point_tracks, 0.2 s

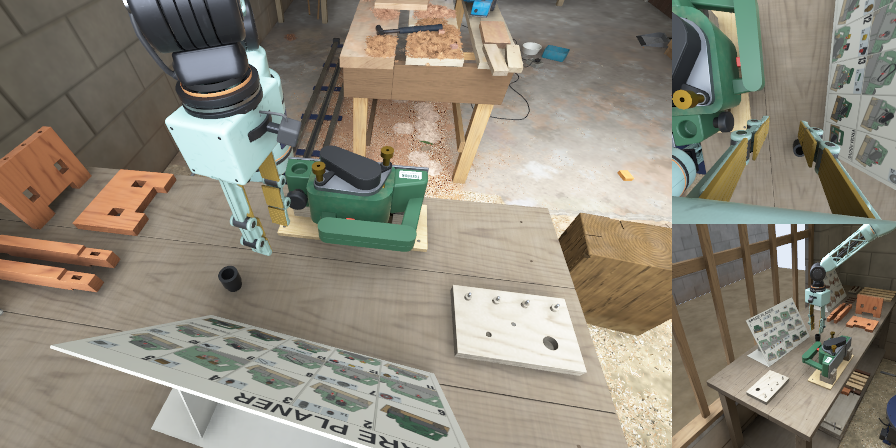R -115 7 549, 6 63 77, -36 73 -58, 56. Camera 582, -4 -64 -77
0: (250.2, 174.9, 0.457)
1: (278.7, 211.4, 0.571)
2: (257.6, 244.1, 0.527)

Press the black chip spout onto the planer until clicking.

0: (211.9, 183.3, 0.457)
1: (248.0, 218.9, 0.571)
2: (221.6, 251.0, 0.528)
